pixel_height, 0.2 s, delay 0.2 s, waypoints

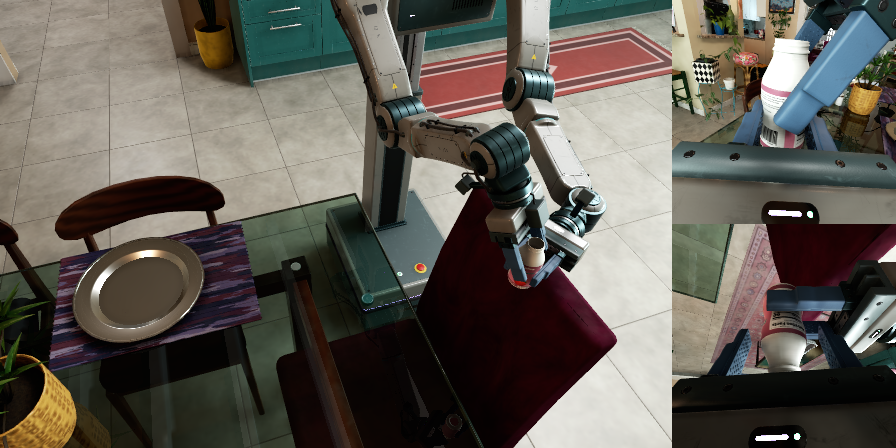R 326 653 514, 39 87 -32, 63 0 78, 74. L 322 683 511, -72 0 -69, -69 0 72, 41. Camera 1058, -1 74 67, 100 1 0

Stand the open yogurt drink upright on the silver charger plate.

R529258403500500500467 L522269375500500500496
